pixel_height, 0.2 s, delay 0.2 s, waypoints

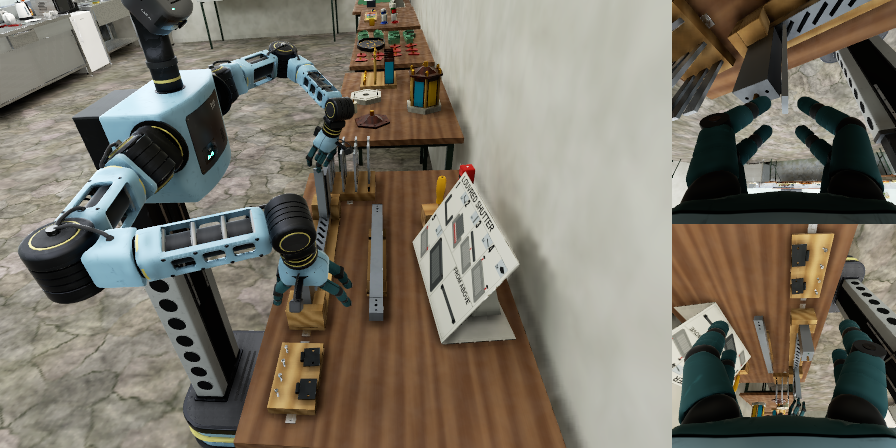R -86 552 546, 3 95 31, -100 0 9, 112, tips 19 -66 131, 19 66 131, -19 66 131, -19 -66 131. L -107 629 1213, -38 90 22, -50 0 -86, 26, tips 18 21 131, 19 -21 131, -19 -22 131, -19 21 131. Base. Camera 892, -4 59 81, 100 8 0

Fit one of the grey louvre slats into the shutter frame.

R312291340 L318163260500498500499t500499500i500501500m500501500r500500500 B500500500
